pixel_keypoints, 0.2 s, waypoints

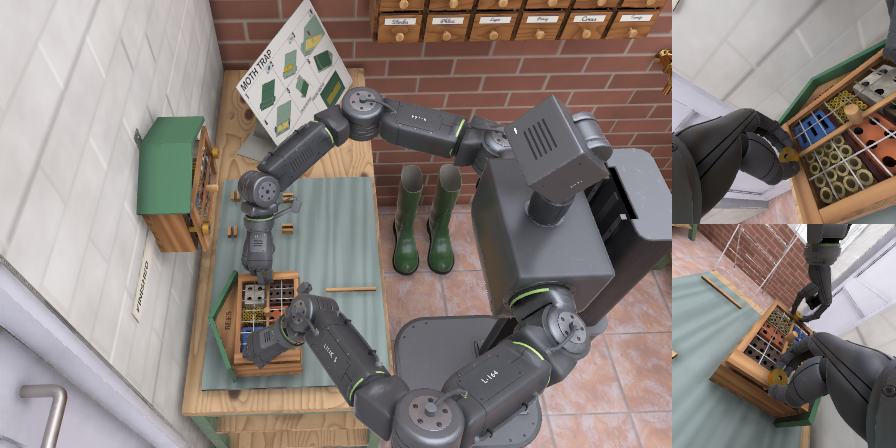R -152 109 1176, -1 59 81, -4 80 -59, 18, tips 13 24 104, 20 54 105, 5 54 105, -8 34 52, -17 33 47. L -143 261 1073, -4 57 82, 99 -12 13, 17, tips 13 -23 104, 20 -52 105, 5 -54 105, -8 -33 52, -17 -33 47. Base. Camera 1953, 1 -56 -83

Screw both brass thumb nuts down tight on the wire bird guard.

R426526499432565496431578503t502524491i498488496m500490496r500500498l500500499 L425655499434691498423690501t501481494i499506498m500510496r500500498l500500499 B500500500
